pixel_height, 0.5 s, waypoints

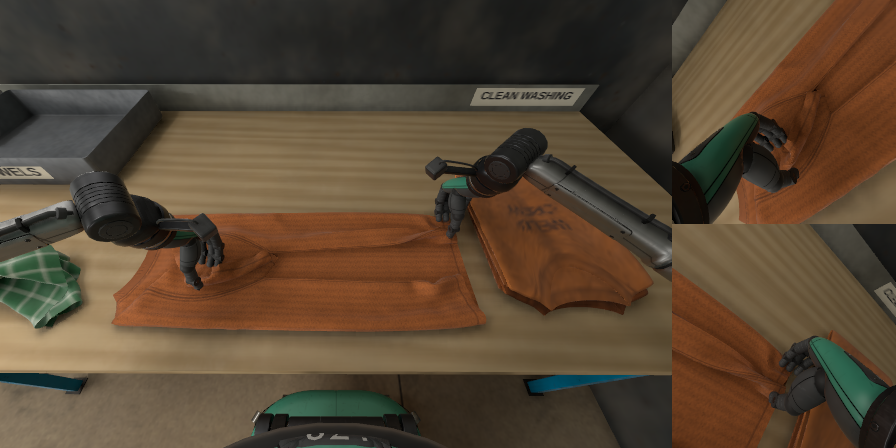R 241 448 348, 1 96 -28, 0 28 96, 42, tips 15 19 125, 21 75 125, 4 76 125, -12 76 122, -28 77 109. L -243 441 228, -5 94 -33, -14 -34 -93, 42, tips 15 -19 125, 21 -75 126, 4 -75 125, -12 -76 122, -28 -78 109. Base. Head 0 45. Camera 485, 0 79 61, 100 0 0

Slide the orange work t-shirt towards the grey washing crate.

R455253048486501500501i500500500m500500500r500500500l500500500 L208304056477494503501t500501500i500499500m499499500r500500500l500500500
